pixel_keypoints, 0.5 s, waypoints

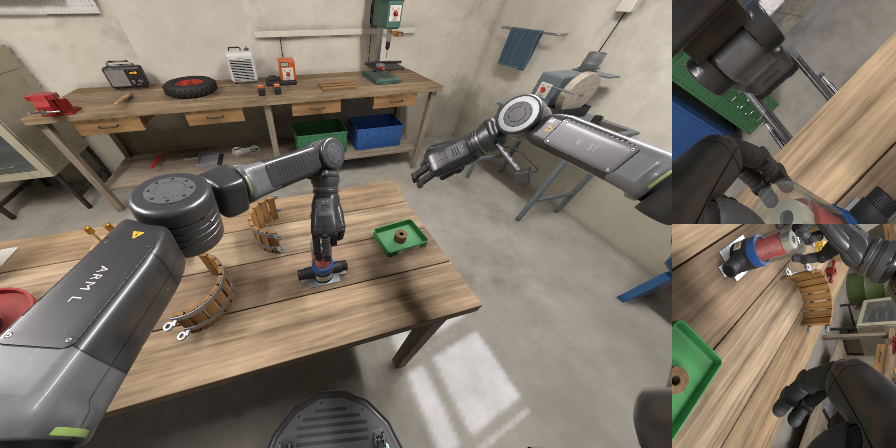R 258 -121 605, 4 19 98, -97 22 -1, 50, tips 15 14 124, 24 79 125, 6 79 125, -10 40 66, -22 39 60. L -35 57 571, 1 70 71, -5 -71 70, 48, tips 26 -15 124, 22 -80 126, 2 -76 125, -10 -43 56, -22 -42 51. Base. Head -4 42. Camera 586, 0 -70 -72

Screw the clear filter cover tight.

R615400500607428500580437500t500500500i500500500m500500500r500500500l500501500 L479457422480494453482537424t493512500i501489500m503486500r500502504l501502504 B500500500
